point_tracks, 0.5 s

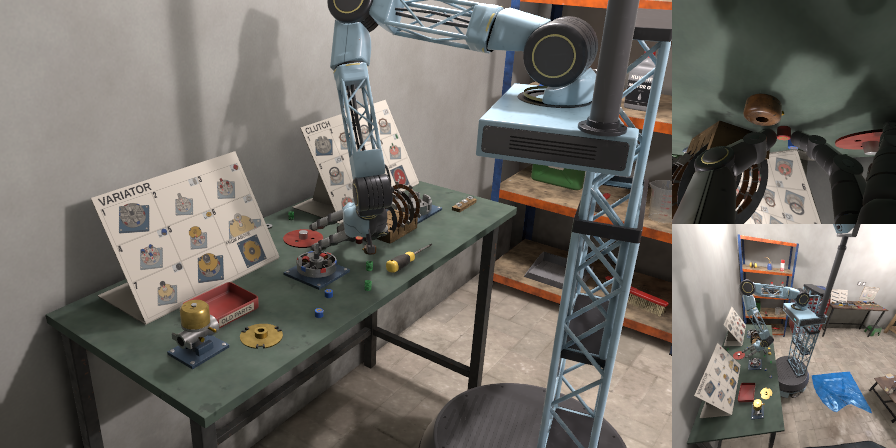R 65 35 1866, -8 40 92, -99 4 -10, 18, tips 0 -22 175, 30 124 158, 0 19 177, -30 124 158. Camera 832, 0 -91 -42
0: (363.6, 218.1, 1.756)
1: (365.3, 235.3, 1.868)
2: (351.7, 236.0, 1.864)
3: (0.000, -0.022, 0.175)
4: (0.030, 0.124, 0.158)
5: (0.000, 0.019, 0.177)
6: (-0.030, 0.124, 0.158)

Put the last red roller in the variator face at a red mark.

0: (363.2, 211.4, 1.743)
1: (362.2, 229.2, 1.855)
2: (354.4, 229.3, 1.853)
3: (0.000, -0.018, 0.175)
4: (0.030, 0.110, 0.168)
5: (0.000, 0.014, 0.176)
6: (-0.030, 0.112, 0.167)
